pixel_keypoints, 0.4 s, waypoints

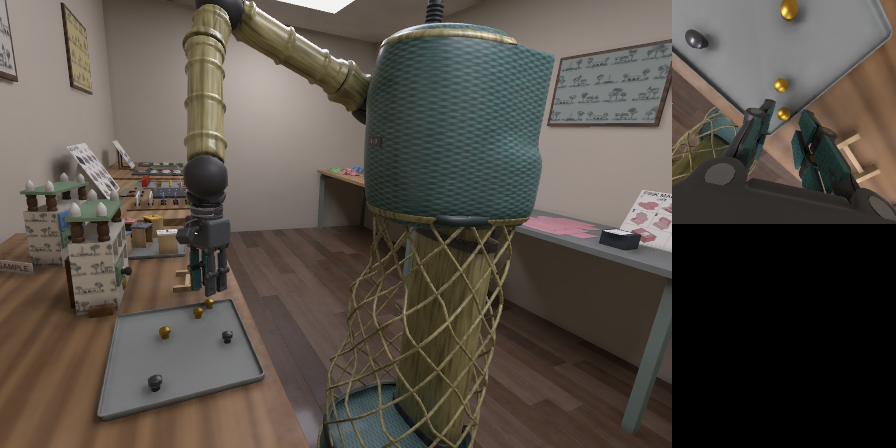R -278 127 761, -7 97 25, -84 -19 50, 34. Base. Camera 394, 6 -97 -25

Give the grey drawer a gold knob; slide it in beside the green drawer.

R373531510 B500500500
